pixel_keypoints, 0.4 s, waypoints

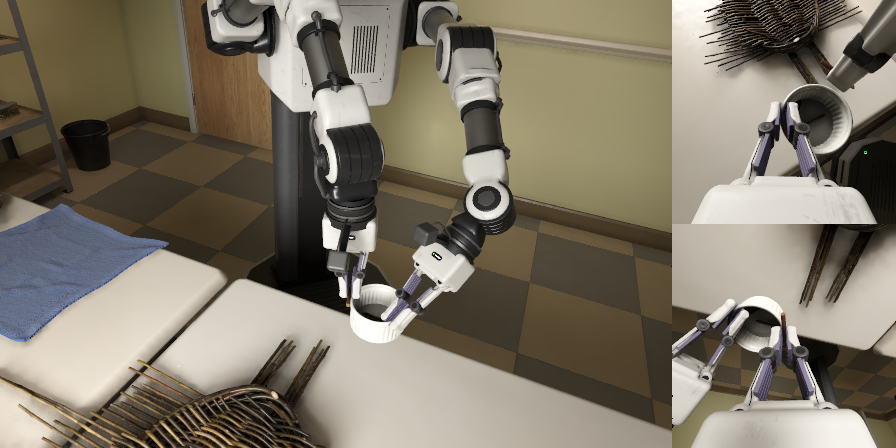R 22 94 715, 1 83 56, -99 -7 13, 4. L 90 142 712, -65 76 2, -55 -48 68, 7. Camera 628, 4 -83 -56

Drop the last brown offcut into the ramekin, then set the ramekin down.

R539512532543606530531604529 L610548500555633496563644503
